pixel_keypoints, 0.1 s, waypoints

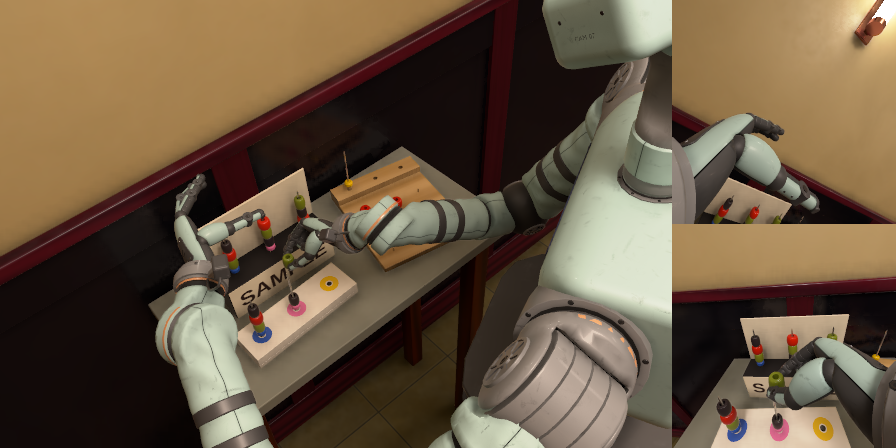R -78 60 1061, -61 71 35, -36 -65 67, 7, tips 13 25 104, 14 51 105, 5 38 52. L -145 -34 831, 54 -63 56, 84 45 -30, 81, tips 13 10 103, 18 -89 104, 3 -89 105. Camera 962, -12 -68 -72

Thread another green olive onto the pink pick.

R493479498452560500448548496t501514495i502486494m500500501 L331548500423485500364436500
